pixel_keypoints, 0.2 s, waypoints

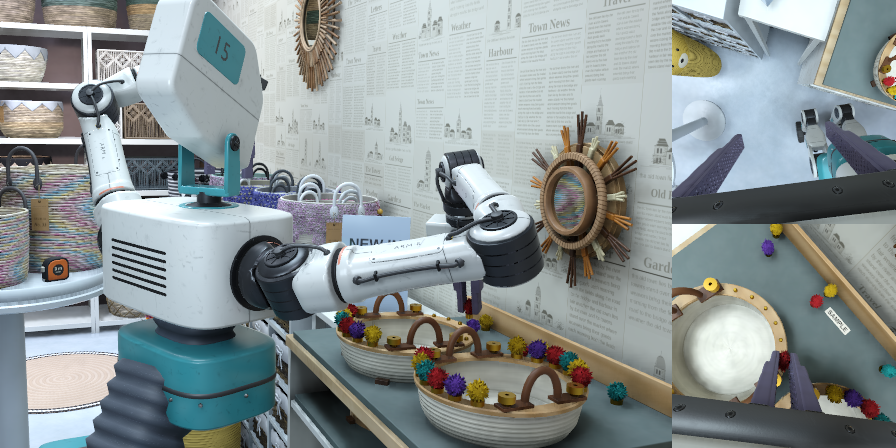R 242 147 1323, 12 92 36, 88 7 -47, 15. L -240 -118 1625, -2 99 14, 70 11 -70, 128. Base. Camera 1274, 2 -99 -14

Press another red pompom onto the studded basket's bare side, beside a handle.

R627543502624631499635634505 L392338500 B500500500
